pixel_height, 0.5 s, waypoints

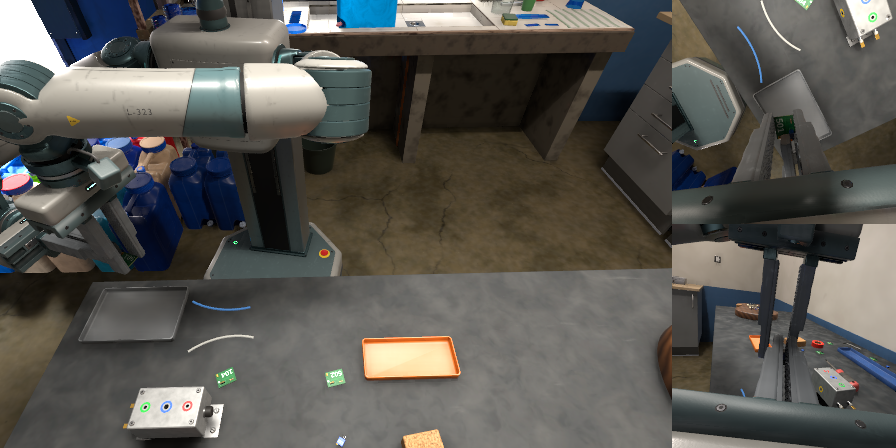R -357 429 365, 95 -2 -33, -33 0 -95, 4. L -331 442 363, 1 100 0, -33 0 -94, 24. Base. Camera 624, 0 71 70, 100 1 0

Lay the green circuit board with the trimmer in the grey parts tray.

R105249199502501501496 L125255184500499501476 B500500500
